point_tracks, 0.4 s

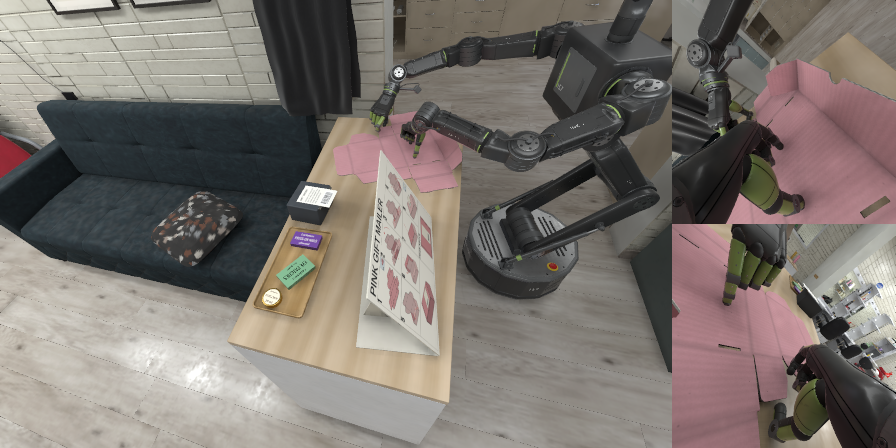R 192 -400 1313, -9 72 69, -49 57 -66, 27, tips 15 18 106, 16 76 108, 6 44 74, -10 40 66, -21 39 60. L 297 -294 1184, -1 65 76, 2 76 -65, 49, tips 13 -1 124, 13 -87 125, 6 -44 73, -9 -41 65, -21 -40 59. Base. Camera 761, -13 -64 -75
0: (386.0, 101.2, 1.230)
1: (382.2, 127.0, 1.329)
2: (377.9, 131.1, 1.298)
3: (0.015, 0.018, 0.106)
4: (0.016, 0.076, 0.108)
5: (0.006, 0.044, 0.074)
6: (-0.010, 0.040, 0.066)
7: (-0.021, 0.039, 0.060)
10: (419.2, 118.2, 1.093)
11: (413.9, 152.0, 1.162)
12: (410.6, 141.2, 1.207)
13: (0.013, -0.001, 0.124)
14: (0.013, -0.087, 0.125)
15: (0.006, -0.044, 0.073)
16: (-0.009, -0.041, 0.065)
17: (-0.021, -0.040, 0.059)
base: (0.000, 0.000, 0.000)

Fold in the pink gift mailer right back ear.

0: (386.4, 104.2, 1.226)
1: (382.8, 129.9, 1.325)
2: (378.5, 134.1, 1.294)
3: (0.018, 0.017, 0.106)
4: (0.016, 0.076, 0.107)
5: (0.007, 0.044, 0.075)
10: (418.6, 122.9, 1.109)
11: (414.2, 156.2, 1.175)
12: (411.0, 146.0, 1.221)
13: (0.015, -0.003, 0.124)
14: (0.015, -0.090, 0.125)
